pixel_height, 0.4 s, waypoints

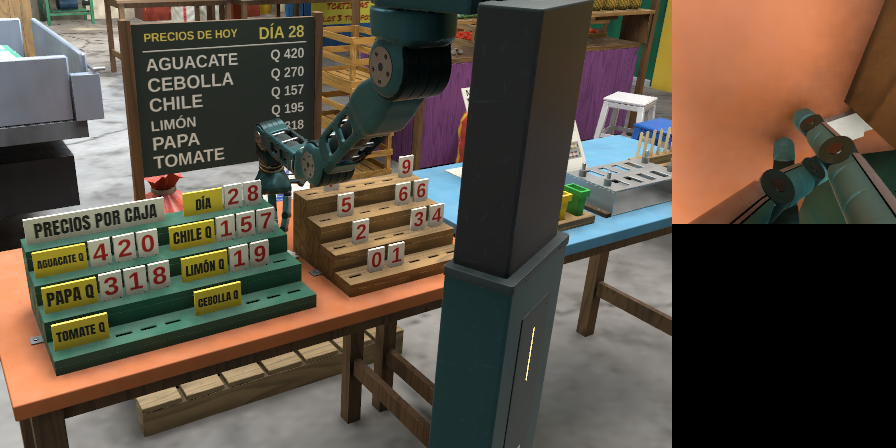R -133 683 1549, 6 95 -30, 14 -31 -94, 30, tips 0 35 135, 15 9 162, -15 9 162. Base. Camera 709, 1 39 92, 100 -2 0

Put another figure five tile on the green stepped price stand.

R275228038513512478499t500501500i501501499m500499500 B500500500
